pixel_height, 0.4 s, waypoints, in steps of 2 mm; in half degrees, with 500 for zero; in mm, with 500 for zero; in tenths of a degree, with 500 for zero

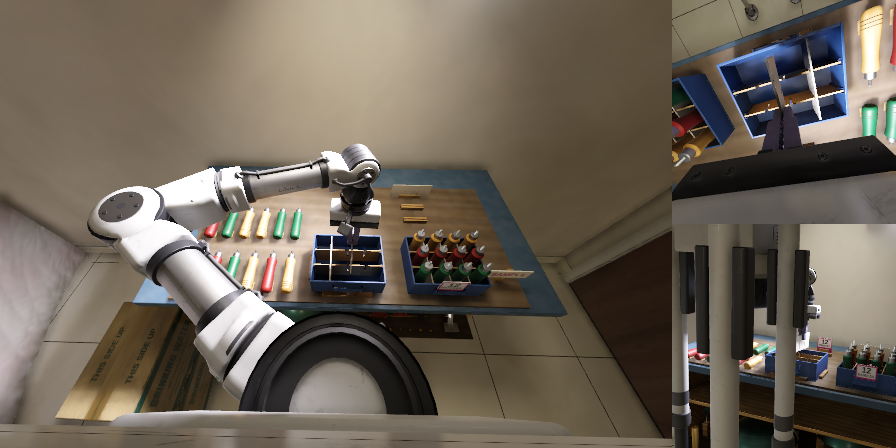R 43 507 340, 0 100 -8, -100 0 8, 2. Base. Camera 1451, 0 79 61, 100 0 0

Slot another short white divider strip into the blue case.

R348242470499493500498
